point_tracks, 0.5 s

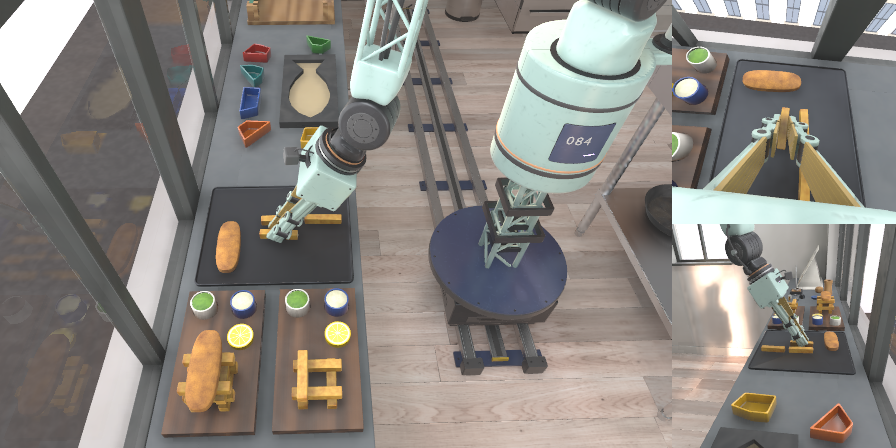R -118 8 985, -51 54 67, 4 -77 64, 15. Camera 793, 1 -64 -76
0: (305.2, 193.7, 0.905)
1: (277.2, 233.6, 0.974)
2: (279.1, 220.6, 0.996)

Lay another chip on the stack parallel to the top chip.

0: (309.9, 193.0, 0.831)
1: (286.2, 243.5, 0.894)
2: (283.1, 229.9, 0.916)
